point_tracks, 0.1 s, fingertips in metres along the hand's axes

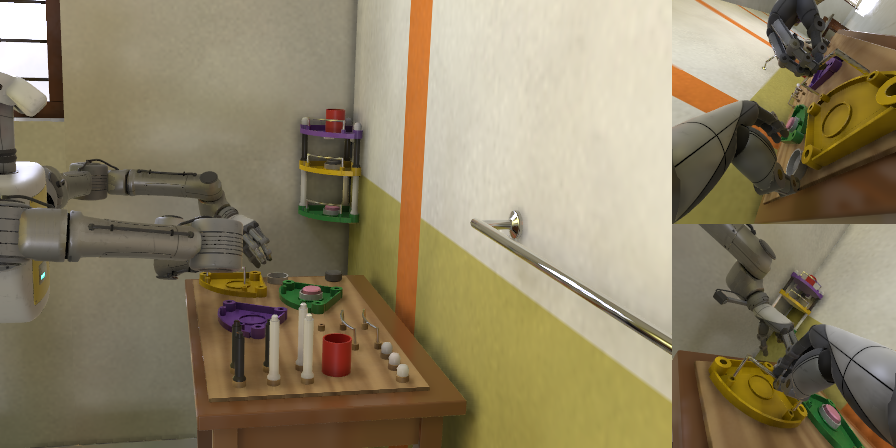R -288 96 2145, 25 73 63, 48 -66 57, 1, tips 17 42 134, 26 59 136, 6 60 135, -11 46 60. L -204 98 2273, 55 84 0, -39 25 88, 64, tips 12 -11 134, 26 -91 136, 7 -90 136, -11 -43 72. Base. Camera 663, 3 -98 -22
0: (204.5, 226.6, 2.068)
1: (218.8, 264.1, 2.139)
2: (223.5, 258.3, 2.151)
3 thumb: (0.017, 0.042, 0.134)
4 index: (0.026, 0.059, 0.136)
5 middle: (0.006, 0.060, 0.135)
6 ring: (-0.011, 0.046, 0.060)
10: (234.4, 222.1, 2.273)
11: (254.2, 262.9, 2.310)
12: (263.9, 256.2, 2.236)
13 thumb: (0.012, -0.011, 0.134)
14 index: (0.026, -0.091, 0.136)
15 middle: (0.007, -0.090, 0.136)
16 ring: (-0.011, -0.043, 0.072)
base: (0.000, 0.000, 0.000)

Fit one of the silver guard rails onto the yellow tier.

0: (204.4, 229.2, 2.069)
1: (218.8, 266.2, 2.141)
2: (223.2, 260.7, 2.152)
3 thumb: (0.016, 0.055, 0.129)
4 index: (0.024, 0.050, 0.133)
5 middle: (0.006, 0.054, 0.132)
10: (234.4, 222.1, 2.273)
11: (254.2, 262.9, 2.311)
12: (263.9, 256.2, 2.237)
13 thumb: (0.012, -0.010, 0.134)
